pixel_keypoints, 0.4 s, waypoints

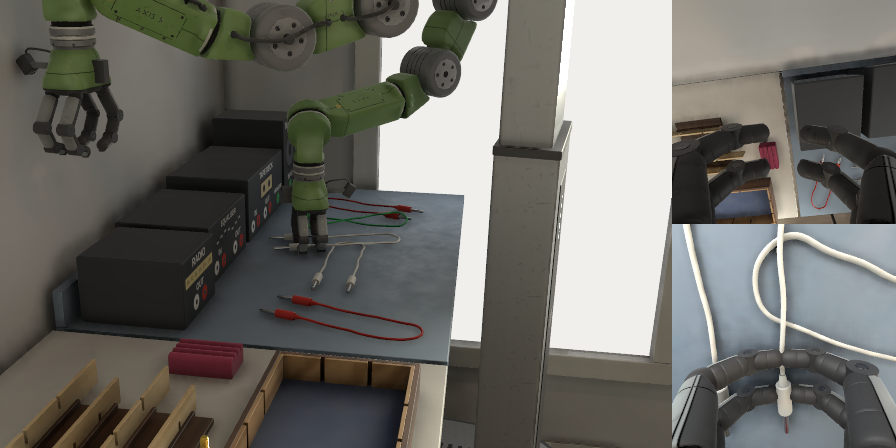R -53 54 1596, -1 95 31, 20 31 -93, 0, tips 18 -7 129, 18 4 129, -18 12 129, -18 -12 129. L -357 -98 1151, -1 95 32, 32 -30 90, 25, tips 18 21 130, 18 -21 130, -18 -21 130, -18 21 130. Base. Camera 546, 1 -95 -31

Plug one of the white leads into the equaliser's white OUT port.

R473429495472515497474521493t500516487i500473477m500473479r500528479 L241267500259390502237401498t500500500i500500500m500500500r500500500 B500500500
